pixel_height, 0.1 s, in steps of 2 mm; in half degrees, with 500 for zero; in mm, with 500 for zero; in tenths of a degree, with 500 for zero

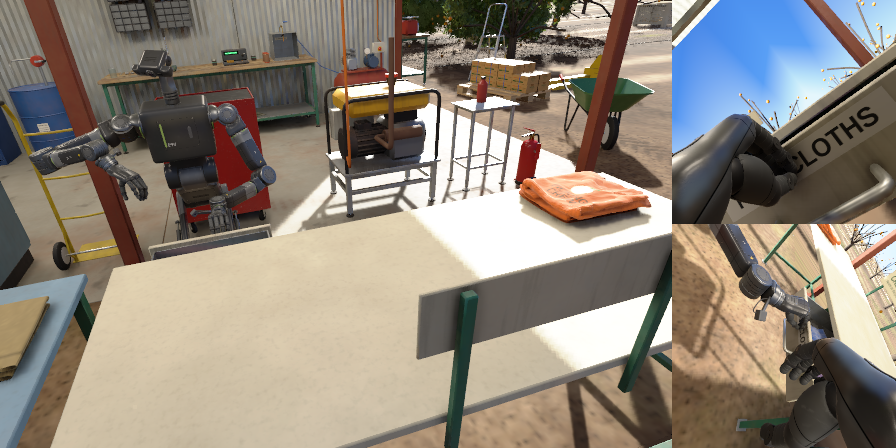R -845 633 1470, 1 99 -15, 100 -2 -10, 62, tips 15 8 124, 21 85 125, 4 85 125, -13 86 121, -28 88 109. L -513 775 1351, 20 61 -77, -15 79 59, 0, tips 15 -39 124, 21 -48 124, 4 -45 123, -12 -51 122, -28 -52 110. Base. Camera 1516, -3 48 88, 100 6 0

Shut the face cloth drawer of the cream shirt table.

R134196441500500500501t500500500i500500500m500500500r500500500l500499500 L216241370500500500501t500496498i501498501m500496502r500499500l500500500 B500500500
